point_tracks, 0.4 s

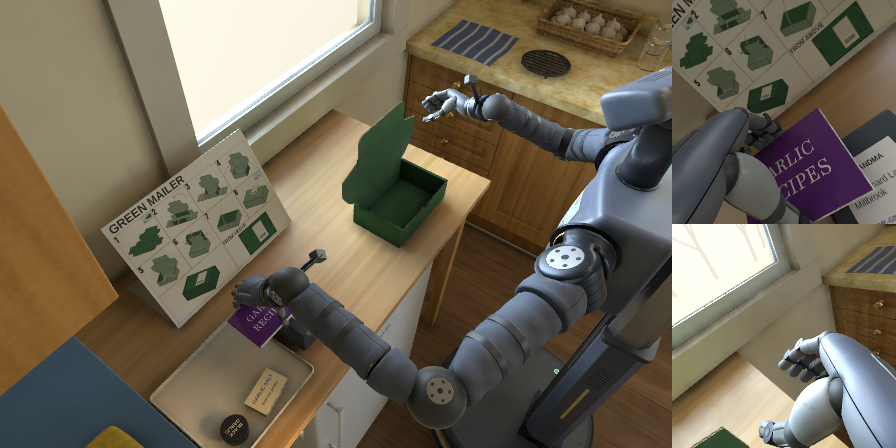R 267 -331 1458, -81 30 51, 13 -75 65, 60, tips 15 9 125, 21 84 126, 4 84 126, -13 85 122, -27 87 109. L -156 183 1097, 0 66 75, 78 48 -41, 95, tips 15 13 123, 21 -97 126, 4 -97 125, -12 -97 122, -27 -92 108. Base. Camera 1957, 0 -65 -76
0: (464.8, 92.4, 1.397)
1: (426.1, 118.4, 1.432)
2: (426.3, 102.0, 1.483)
3: (0.015, 0.009, 0.125)
4: (0.021, 0.084, 0.126)
5: (0.004, 0.084, 0.126)
6: (-0.013, 0.085, 0.122)
7: (-0.027, 0.087, 0.109)
10: (258.1, 274.6, 1.007)
11: (283.4, 320.6, 1.074)
12: (246.0, 292.3, 1.121)
13: (0.015, 0.013, 0.123)
14: (0.021, -0.097, 0.126)
15: (0.004, -0.097, 0.125)
16: (-0.012, -0.097, 0.122)
17: (-0.027, -0.092, 0.108)
base: (0.000, 0.000, 0.000)

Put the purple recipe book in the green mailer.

0: (464.8, 92.4, 1.397)
1: (426.1, 118.5, 1.432)
2: (426.3, 102.0, 1.484)
6: (-0.012, 0.085, 0.122)
10: (303.9, 243.5, 1.058)
11: (323.3, 287.1, 1.128)
12: (290.7, 264.8, 1.169)
13: (0.014, -0.011, 0.127)
14: (0.021, -0.088, 0.127)
15: (0.004, -0.085, 0.125)
16: (-0.012, -0.096, 0.122)
17: (-0.027, -0.092, 0.109)
